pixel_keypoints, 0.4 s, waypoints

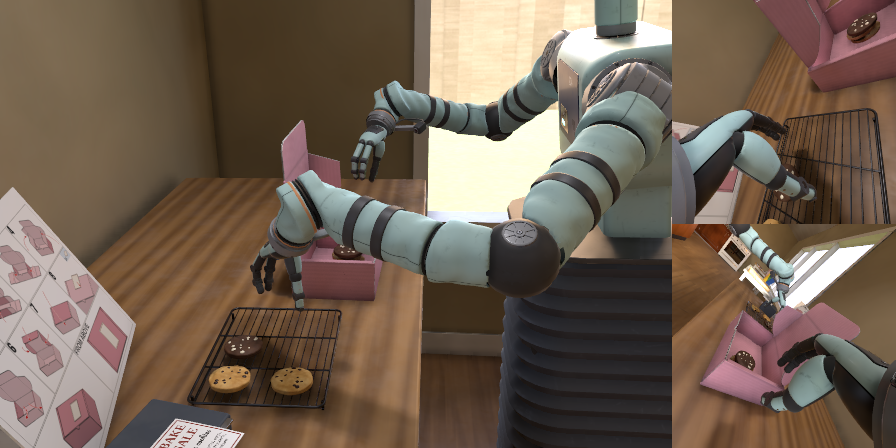R 65 -103 1441, -16 99 5, -48 -3 -88, 40, tips 13 13 105, 18 65 106, 3 66 105. L -84 109 1050, 4 93 37, 65 25 -72, 76, tips 13 5 104, 18 -83 106, 3 -84 105. Base. Camera 1378, -3 -93 -37

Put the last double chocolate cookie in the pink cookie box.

R538343500536428502523423498t499500500i500501500m500500500 L395546481422672480384637483i500500500m500500500 B500500500
